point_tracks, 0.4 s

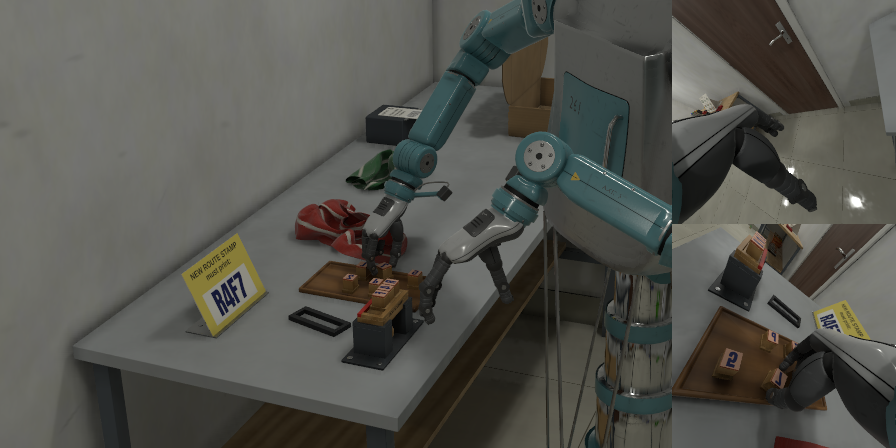R 95 82 2240, 5 92 39, -78 28 -56, 19, tips 15 23 124, 15 71 125, 6 43 74. L 178 107 1521, 5 92 39, 95 -16 27, 96, tips 15 12 123, 21 -106 124, 4 -106 125. Base. Camera 984, -5 -92 -39
0: (380.5, 208.8, 2.192)
1: (389.8, 261.3, 2.251)
2: (374.9, 267.2, 2.229)
3: (0.015, 0.023, 0.124)
4: (0.015, 0.071, 0.125)
5: (0.006, 0.043, 0.074)
10: (466.1, 220.7, 1.474)
11: (505.0, 294.5, 1.536)
12: (426.5, 309.8, 1.505)
13: (0.015, 0.012, 0.123)
14: (0.021, -0.106, 0.124)
15: (0.004, -0.106, 0.125)
base: (0.000, 0.000, 0.000)

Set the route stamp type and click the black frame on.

0: (380.3, 210.8, 2.194)
1: (389.0, 263.4, 2.251)
2: (375.3, 268.8, 2.231)
3: (0.015, 0.027, 0.124)
4: (0.014, 0.067, 0.125)
10: (465.9, 220.5, 1.474)
11: (504.8, 294.3, 1.536)
12: (426.3, 309.6, 1.505)
